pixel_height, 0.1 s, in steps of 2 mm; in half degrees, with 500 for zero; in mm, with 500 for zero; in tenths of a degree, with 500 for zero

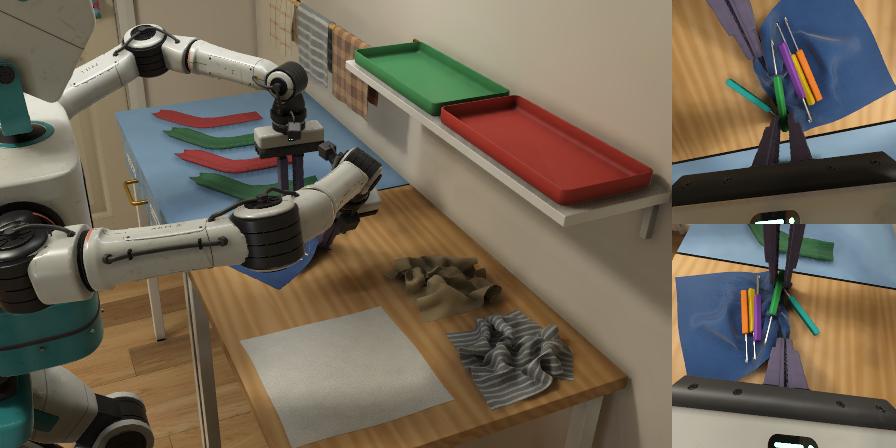R -19 749 1248, -22 81 53, 92 0 39, 2. L -88 730 1353, 0 100 0, -94 0 -33, 14. Base. Camera 1554, 0 50 87, 100 0 0

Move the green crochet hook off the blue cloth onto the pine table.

R325238403500500500498 L290202412500500500495 B500500500
